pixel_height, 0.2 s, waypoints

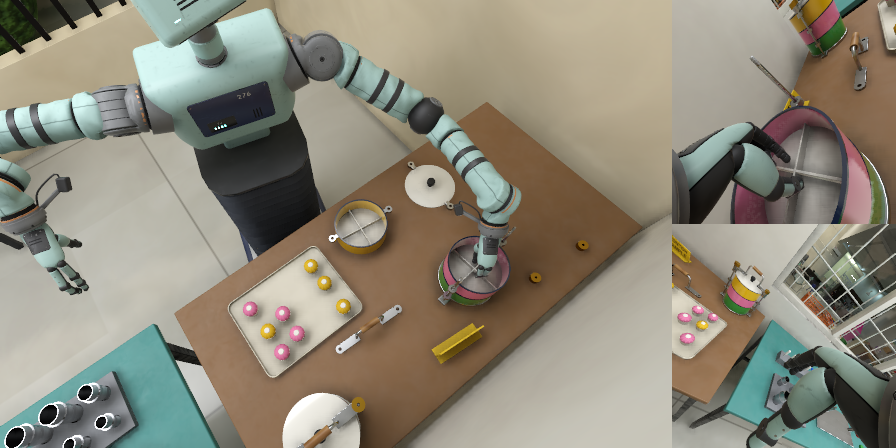R -549 686 245, 0 100 0, 36 0 -93, 81, tips 13 -10 103, 18 89 104, 3 90 105. L 302 926 306, -1 100 -4, 4 4 100, 13, tips 13 -22 104, 13 -57 106, 6 -36 61. Base. Camera 1020, -5 90 43, 100 6 0

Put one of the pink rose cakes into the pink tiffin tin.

R078264334500500500500 L475262130500499500501t500502500i500499500m500500501 B500500500
